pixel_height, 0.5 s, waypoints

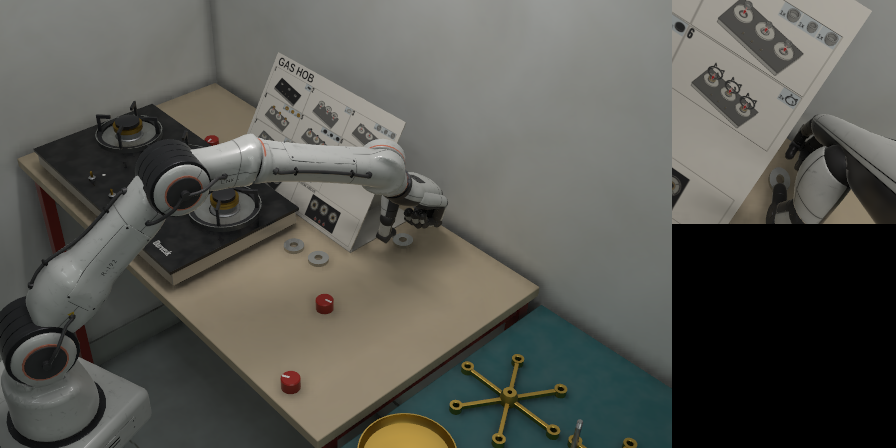R 144 1158 1486, -9 99 9, 71 0 71, 28, tips 23 32 155, 23 101 157, 9 62 105, -14 57 94, -31 56 84. Base. Camera 1187, 0 61 79, 100 0 0

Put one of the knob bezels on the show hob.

R400240001500500500501t500500500i500500500m500501500r500501499l500500500 B500500500
